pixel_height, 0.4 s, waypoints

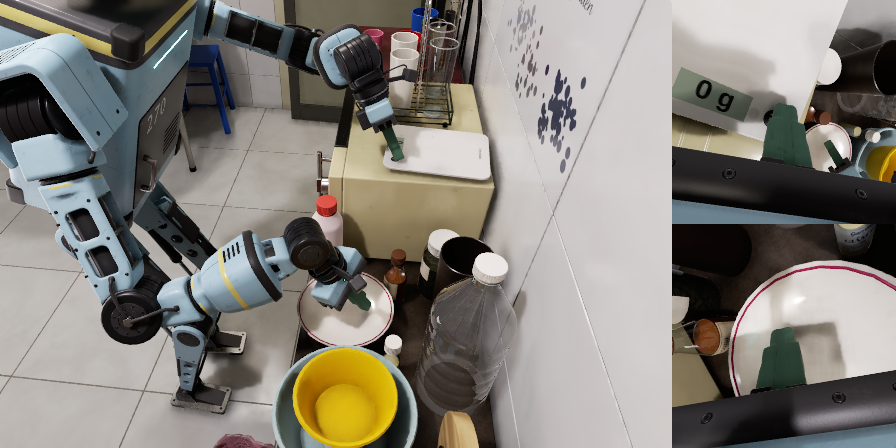R 58 758 573, 52 86 3, -47 31 -82, 0. L 129 559 807, 42 86 -27, -1 -30 -95, 0. Camera 850, 0 69 73, 100 0 0

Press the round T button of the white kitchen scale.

R363302092500500500501 L397149300500500500501
